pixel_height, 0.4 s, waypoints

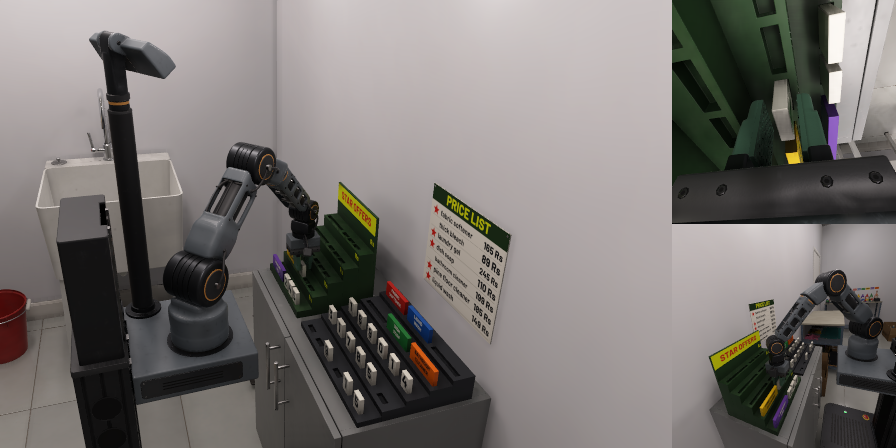R -69 878 1586, 0 100 1, -93 0 -36, 25. Base. Camera 978, 2 42 91, 100 -4 0

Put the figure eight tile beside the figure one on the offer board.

R304256135499501500500 B500500500
